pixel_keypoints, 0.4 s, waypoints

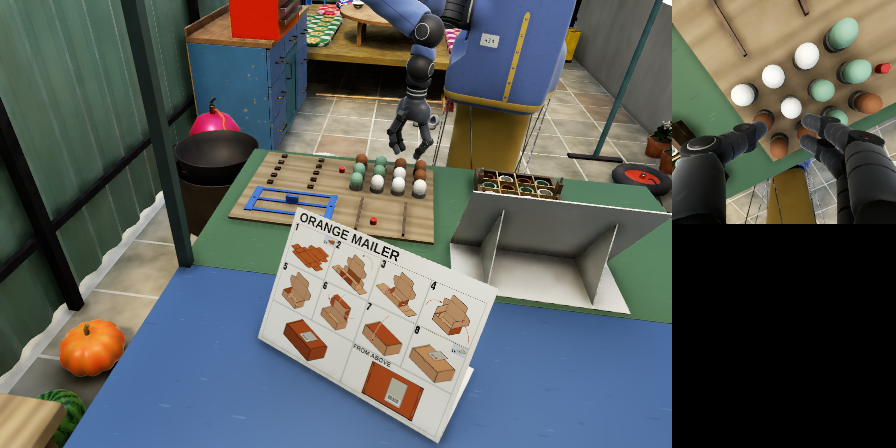R 231 -236 1458, -3 81 59, -73 -42 53, 43, tips 0 -34 176, 15 32 178, -15 32 178. Base. Camera 1604, 3 -81 -59

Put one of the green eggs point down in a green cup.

R528337521530394519520385519t500500500i500500500m500500500 B500500500
